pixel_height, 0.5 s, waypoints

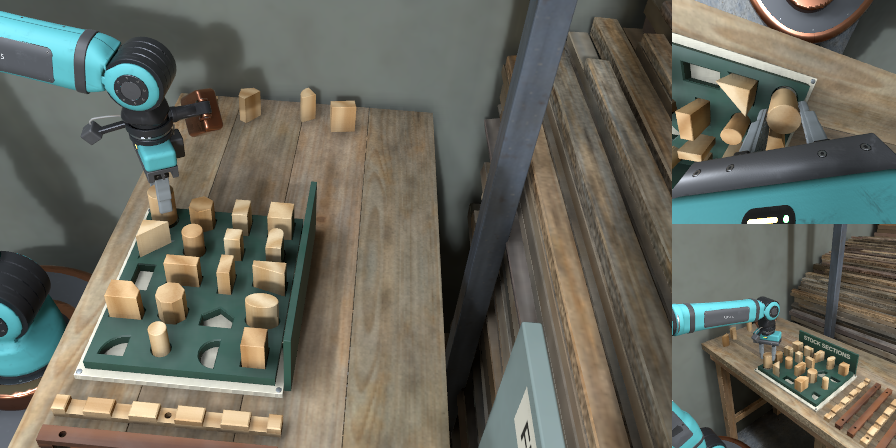R -257 711 853, 0 100 0, -43 0 90, 41. Camera 791, 3 67 75, 100 -4 0

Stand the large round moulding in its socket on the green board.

R161196076500502500490
